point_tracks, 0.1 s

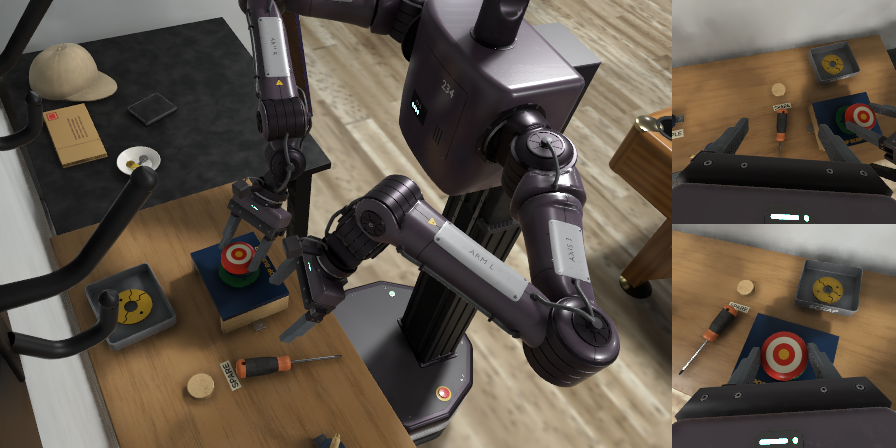R -186 58 1145, -45 85 29, -79 -53 33, 67. L -86 134 967, -61 59 52, -21 -76 61, 100. Base. Camera 1047, 12 -64 -76
0: (264.1, 199.8, 1.110)
1: (255.1, 265.5, 1.130)
2: (222.2, 241.2, 1.159)
10: (326.6, 264.3, 0.905)
11: (276.3, 275.2, 1.004)
12: (288.2, 337.8, 0.931)
base: (0.000, 0.000, 0.000)

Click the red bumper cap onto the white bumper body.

0: (263.5, 199.9, 1.108)
1: (253.1, 264.1, 1.132)
2: (223.9, 242.6, 1.156)
10: (325.9, 264.9, 0.904)
11: (275.6, 275.7, 1.003)
12: (287.4, 338.4, 0.930)
